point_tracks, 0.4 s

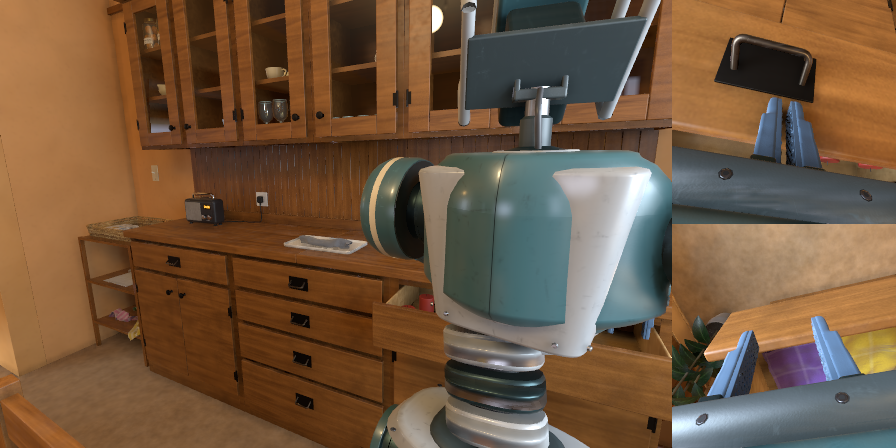R 637 230 801, 3 98 20, -87 -7 49, 50. L 416 297 971, 31 69 66, -87 -7 49, 6. Base. Camera 599, -3 -98 -20
0: (633.6, 276.1, 0.777)
1: (647.1, 331.8, 0.784)
2: (606.8, 325.1, 0.818)
10: (490.6, 311.2, 0.892)
11: (486.8, 334.1, 0.978)
12: (497.5, 336.2, 0.965)
base: (0.000, 0.000, 0.000)

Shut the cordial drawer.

0: (633.5, 276.2, 0.777)
1: (647.1, 331.8, 0.784)
2: (606.8, 325.2, 0.818)
10: (491.6, 310.8, 0.912)
11: (488.1, 330.1, 1.002)
12: (499.3, 332.3, 0.989)
